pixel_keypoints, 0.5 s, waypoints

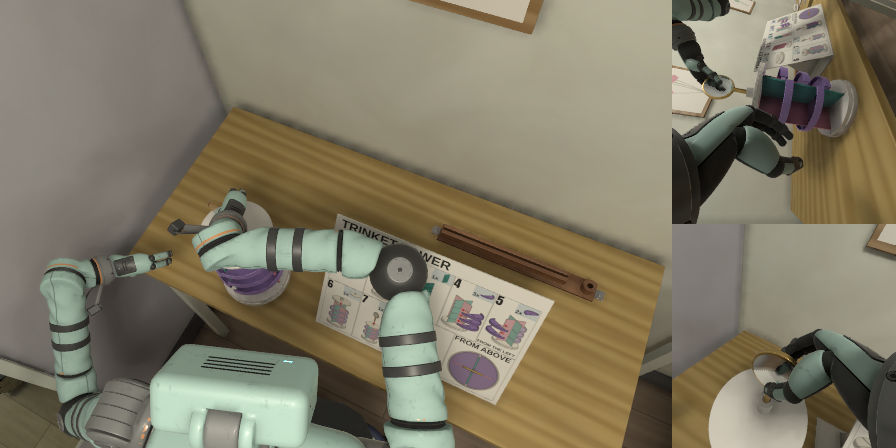R -217 -25 1031, -35 16 92, 43 -85 31, 31, tips 13 17 104, 20 61 106, 6 60 105. L -396 79 1169, 25 -12 96, -93 24 27, 26, tips 13 -20 105, 20 -58 106, 5 -59 105. Base. Camera 1222, -6 -45 -89

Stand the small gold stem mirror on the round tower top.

R404455465387490470398461468t500500500i500500499m500499500 L290568500316554499331548501t500500500m501500500 B500500500
